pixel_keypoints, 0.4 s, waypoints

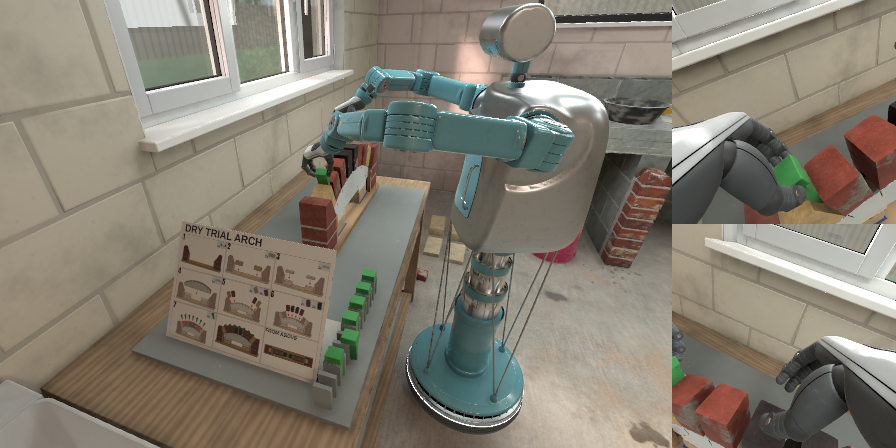R 20 -320 1210, -11 98 13, -94 -15 31, 39, tips 15 20 125, 21 74 125, 4 74 125. L -46 -167 1083, 15 60 79, 94 16 -30, 30, tips 15 -24 124, 21 -69 125, 4 -70 125. Base. Camera 709, -2 -86 -50

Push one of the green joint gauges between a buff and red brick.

R509314500513366499496365502t500500500i500500500m500500500 L479387523492430523481428519t501479494i500512497m500508499 B500500500
